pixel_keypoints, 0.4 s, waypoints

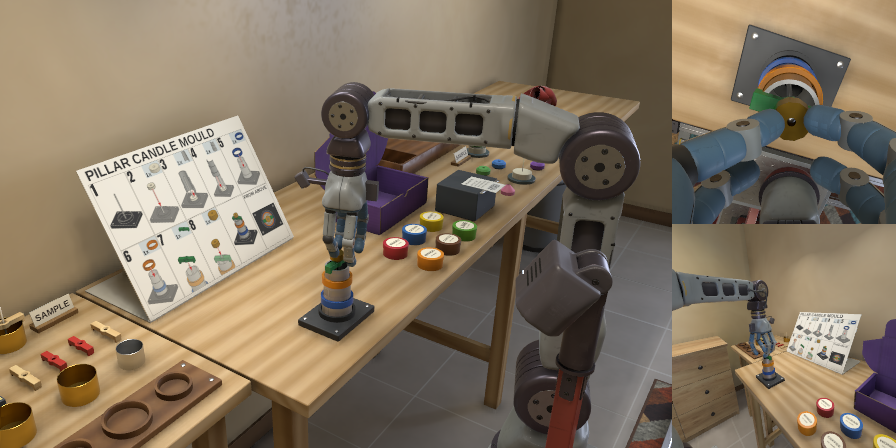R 15 46 1165, -2 90 43, 28 -41 87, 11, tips 17 -7 144, 18 20 144, -18 24 146, -18 -24 147. Base. Camera 695, 0 -90 -43

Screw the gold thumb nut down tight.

R506454499500551506510546492t502526483i500480493m500500500r500500500 B500500500
